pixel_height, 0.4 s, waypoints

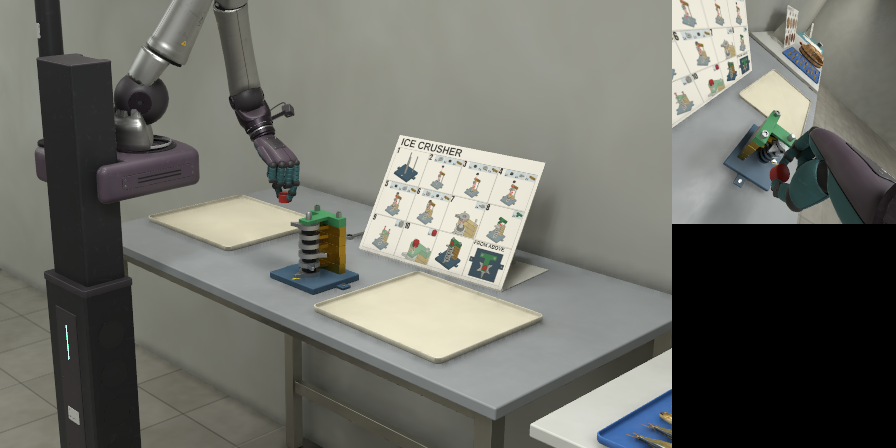R -117 630 2249, -1 100 0, 68 1 -73, 9, tips 15 30 124, 15 63 125, 7 45 62, -10 42 56, -22 42 51. Base. Camera 813, 0 30 95, 100 0 0

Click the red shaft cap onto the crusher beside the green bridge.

R307197195500500499491t502519494i503482493m500500500r500500500l500500500 B500500500
